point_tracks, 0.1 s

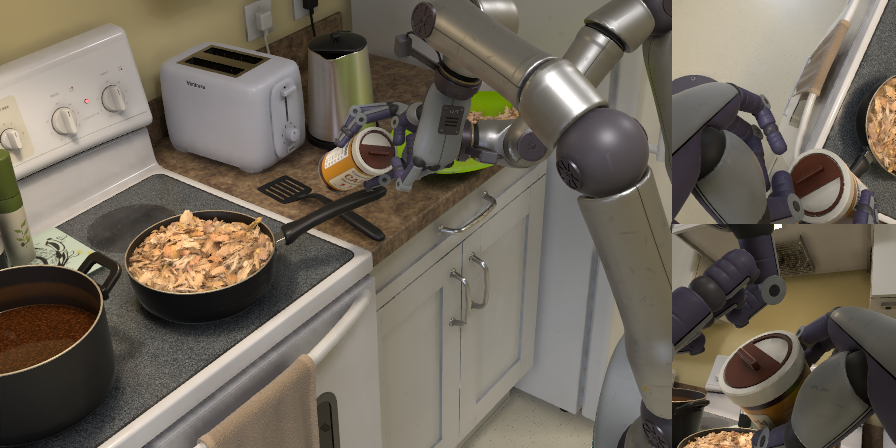R 32 -99 1469, -83 55 4, -55 -83 -12, 59, tips 17 10 137, 26 84 138, 5 87 138, -15 86 134. L 84 -101 1406, -45 19 87, -7 -98 18, 1, tips 17 -35 113, 25 -67 114, 5 -37 99, -11 -31 88. Camera 1836, -5 -85 -53
0: (422.6, 113.5, 1.465)
1: (370.4, 179.3, 1.474)
2: (341.7, 135.5, 1.465)
3: (0.017, 0.010, 0.137)
4: (0.026, 0.084, 0.138)
5: (0.005, 0.087, 0.138)
6: (-0.015, 0.086, 0.134)
10: (438.0, 130.7, 1.301)
11: (392.8, 146.6, 1.408)
12: (393.9, 160.4, 1.404)
13: (0.017, -0.035, 0.113)
14: (0.025, -0.067, 0.114)
15: (0.005, -0.037, 0.099)
16: (-0.011, -0.031, 0.088)

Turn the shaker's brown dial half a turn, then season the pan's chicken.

0: (422.9, 113.2, 1.464)
1: (367.9, 175.0, 1.473)
2: (344.6, 139.3, 1.465)
3: (0.015, 0.038, 0.133)
4: (0.025, 0.073, 0.136)
5: (0.005, 0.076, 0.136)
6: (-0.015, 0.082, 0.133)
10: (421.0, 129.8, 1.324)
11: (378.0, 146.2, 1.431)
12: (378.9, 159.8, 1.427)
14: (0.025, -0.067, 0.115)
